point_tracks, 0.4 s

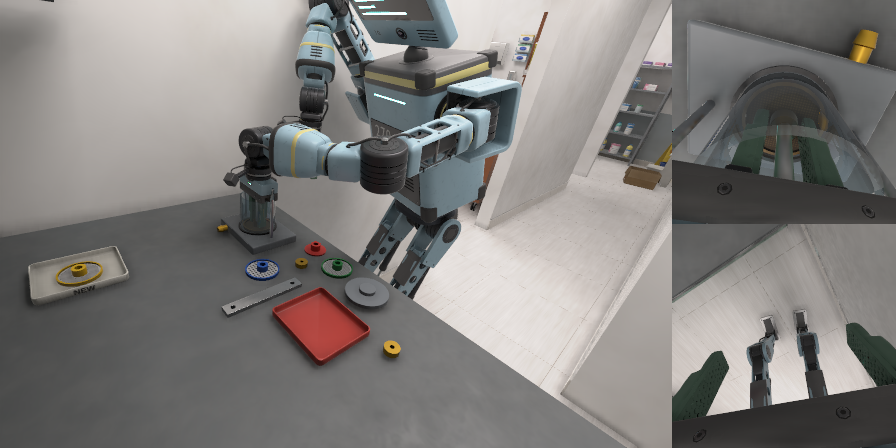R -93 -177 1067, -12 88 46, -42 -46 78, 110. L -208 -11 885, -12 88 45, -66 -41 63, 29. Base. Camera 461, 12 -88 -46
0: (308.9, 129.8, 1.012)
1: (313.4, 174.6, 1.016)
2: (299.0, 161.2, 1.117)
10: (257.4, 176.0, 0.831)
11: (252.3, 215.1, 0.901)
12: (261.6, 222.5, 0.870)
base: (0.000, 0.000, 0.000)

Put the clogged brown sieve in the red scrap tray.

0: (308.9, 129.8, 1.012)
1: (313.4, 174.7, 1.016)
2: (299.0, 161.2, 1.117)
10: (257.5, 174.9, 0.830)
11: (255.0, 216.2, 0.890)
12: (258.8, 219.3, 0.878)
